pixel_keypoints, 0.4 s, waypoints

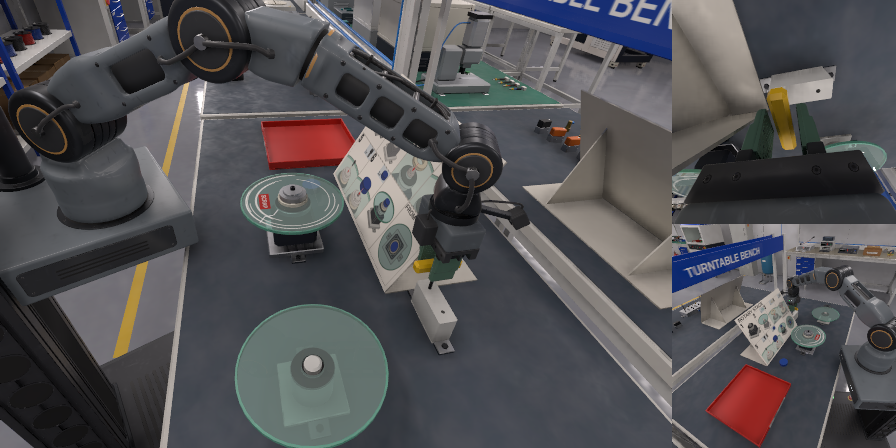R 159 63 575, -6 78 62, 23 62 -75, 31. Base. Camera 511, 6 -78 -63

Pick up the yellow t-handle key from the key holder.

R618465500596551480602564521
